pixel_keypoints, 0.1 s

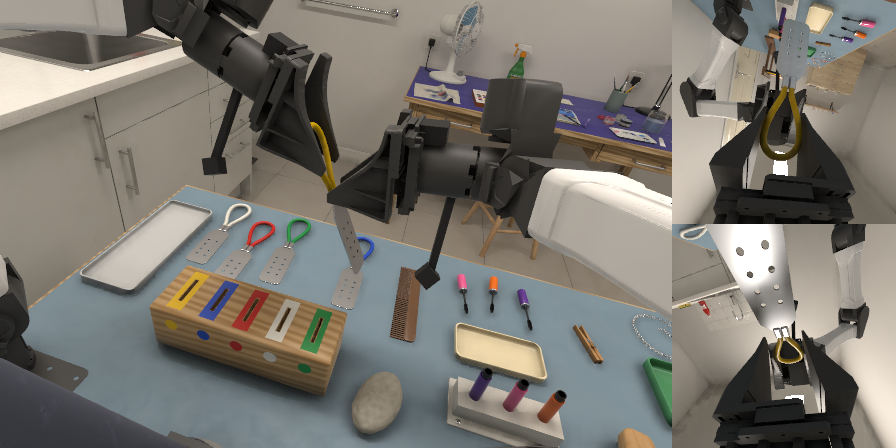R 9 -40 477, -94 -17 29, -34 46 -82, 45. L -15 -76 468, 83 56 -1, 32 -46 83, 45. Camera 489, 13 -81 -57

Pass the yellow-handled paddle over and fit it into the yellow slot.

R608473500515435500498466500 L404319500494393492477416510
